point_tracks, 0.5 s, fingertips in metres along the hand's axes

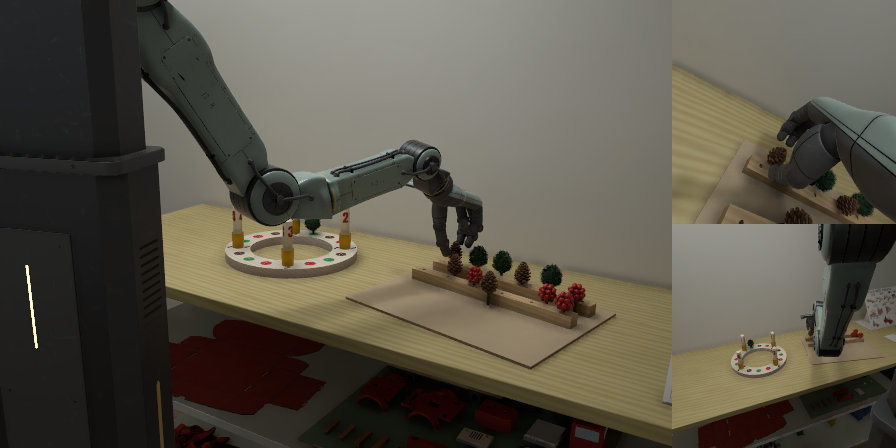R 267 44 1490, 11 93 36, 75 -31 59, 44, tips 19 24 149, 31 87 150, 8 88 150, -13 49 80. Base. Camera 506, 1 -96 -26
0: (452.1, 191.9, 1.447)
1: (445.0, 247.3, 1.471)
2: (463.4, 237.8, 1.509)
3 thumb: (0.019, 0.024, 0.149)
4 index: (0.031, 0.087, 0.150)
5 middle: (0.008, 0.088, 0.150)
6 ring: (-0.013, 0.049, 0.080)
base: (0.000, 0.000, 0.000)

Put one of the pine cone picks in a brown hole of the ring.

0: (451.5, 198.8, 1.451)
1: (446.7, 252.8, 1.480)
2: (460.9, 245.3, 1.509)
3 thumb: (0.019, 0.033, 0.148)
4 index: (0.031, 0.081, 0.150)
5 middle: (0.008, 0.079, 0.149)
